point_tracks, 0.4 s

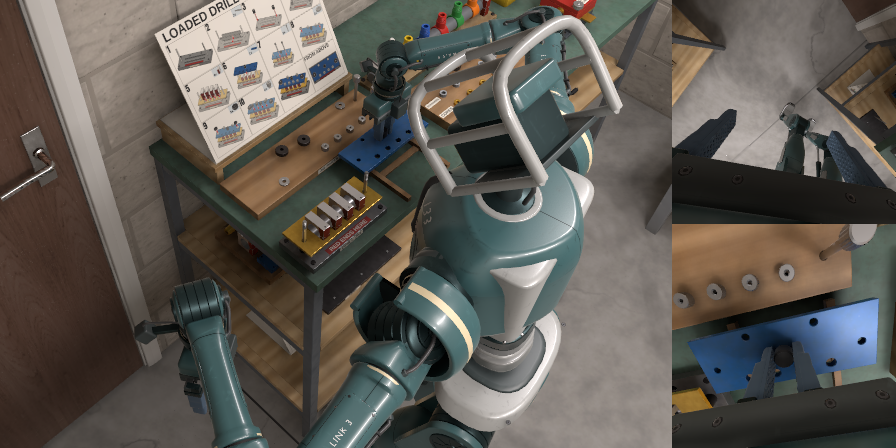R 107 -210 1710, -4 61 79, 69 -56 47, 22. L -199 237 1198, -4 61 79, 19 -77 61, 110. Base. Camera 1286, 4 -61 -79
0: (387.1, 90.8, 1.615)
1: (376.0, 135.1, 1.700)
2: (388.1, 125.9, 1.720)
10: (202.8, 334.4, 1.103)
11: (221.5, 336.4, 1.237)
12: (197.8, 409.3, 1.159)
base: (0.000, 0.000, 0.000)

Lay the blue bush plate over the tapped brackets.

0: (383.0, 70.4, 1.525)
1: (372.9, 117.2, 1.612)
2: (382.9, 109.7, 1.627)
10: (202.7, 335.0, 1.103)
11: (221.4, 336.8, 1.237)
12: (197.7, 409.9, 1.158)
